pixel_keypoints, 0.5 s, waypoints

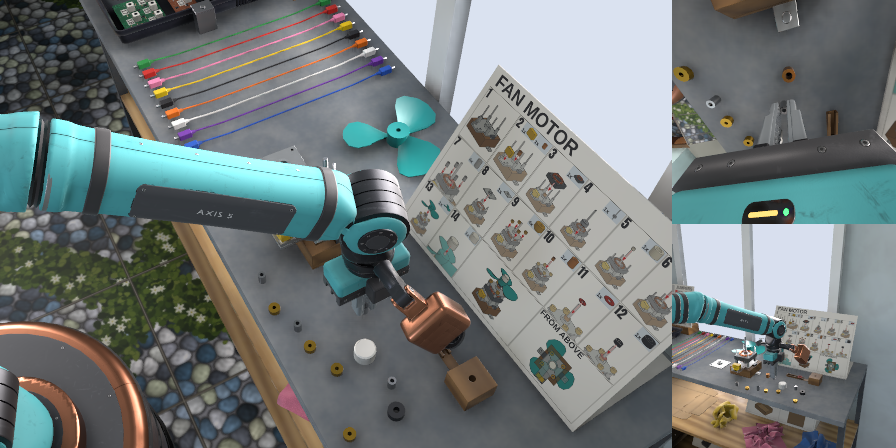R 41 116 1015, 0 59 81, 87 -39 29, 10. Camera 926, 0 -58 -81

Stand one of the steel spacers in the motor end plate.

R522363462513454467526446464
